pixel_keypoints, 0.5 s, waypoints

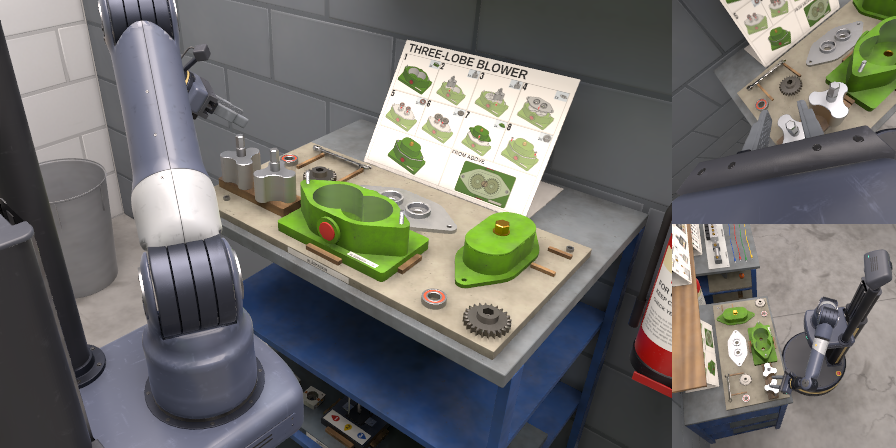R -199 -219 1301, 76 36 54, 33 50 -80, 40. Base. Camera 685, 0 -85 -53

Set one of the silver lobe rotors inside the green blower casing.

R357345530404375527409392528 B500500500
